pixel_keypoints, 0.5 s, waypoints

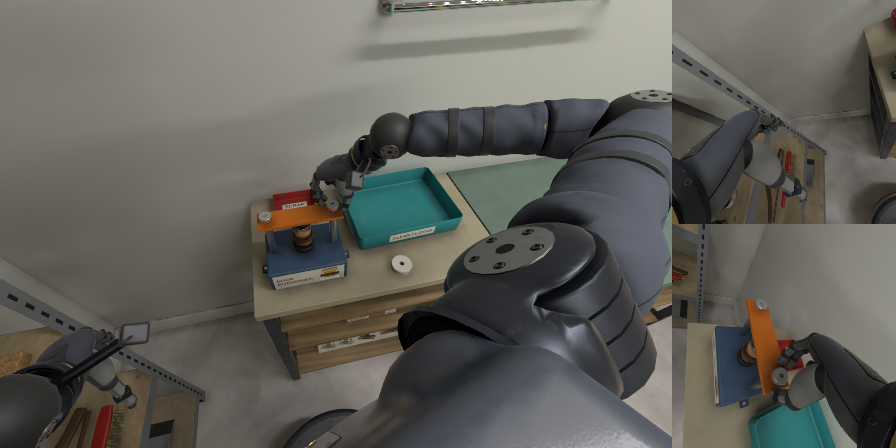R -8 -47 644, 0 64 77, -89 -35 30, 35, tips 14 22 124, 24 72 125, 6 72 125, -10 40 66, -22 39 60. L -340 224 444, 0 64 77, 68 56 -47, 96, tips 15 12 123, 21 -106 124, 4 -106 125, -13 -107 122, -28 -104 102. Base. Head -43 50. Camera 685, 0 -64 -77

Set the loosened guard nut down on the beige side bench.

R496403502505473504487462500t501505500i500495500m500495500l500500500 L225676502295760501271671501 B500500500
